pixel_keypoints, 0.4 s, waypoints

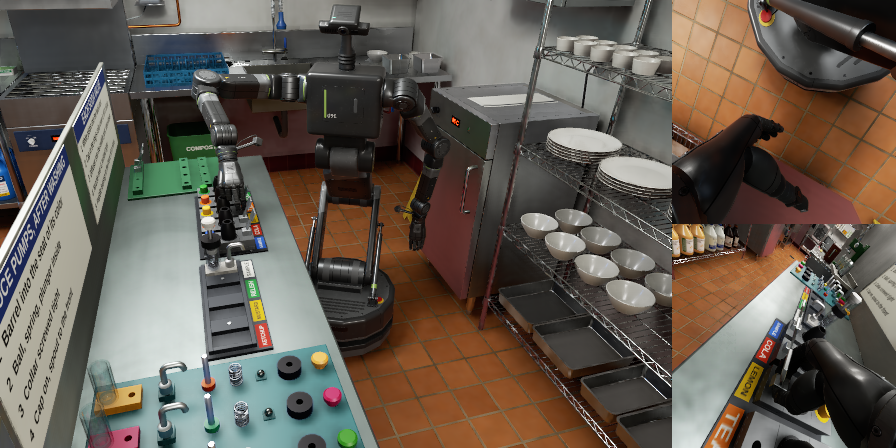R -303 -61 1587, 4 87 49, 25 46 -85, 17, tips 15 30 124, 24 63 125, 6 63 125, -10 43 56, -22 41 51. L 377 61 2462, 10 23 97, 12 -97 22, 96, tips 15 12 123, 21 -106 124, 4 -106 125, -13 -107 122, -28 -104 102. Base. Camera 1705, 2 -87 -50

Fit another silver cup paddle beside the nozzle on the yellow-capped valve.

R399418500403466503404474498t500498500i500503500m500503500r500500500l500500500 B500500500
